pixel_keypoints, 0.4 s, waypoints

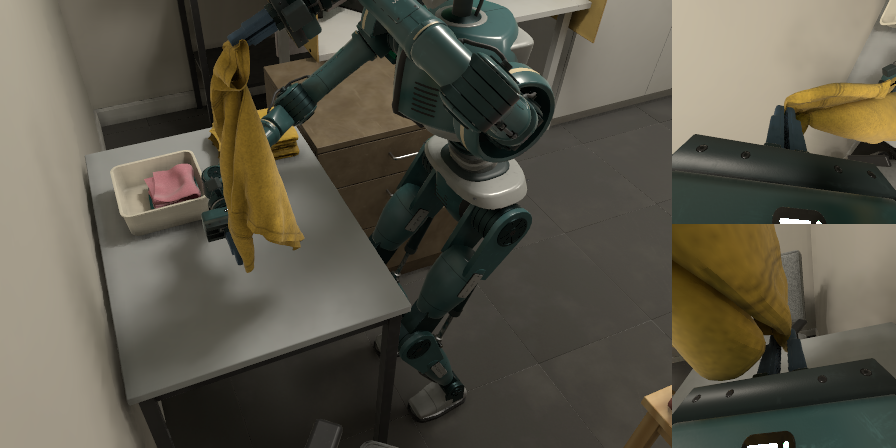R -183 65 1195, 37 74 -56, -93 25 -28, 10. L -151 -283 929, -84 54 4, 40 55 73, 3. Base. Camera 988, 0 -73 -68

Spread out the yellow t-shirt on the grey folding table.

R392481500414544499402549501 L467161499405233498399220502
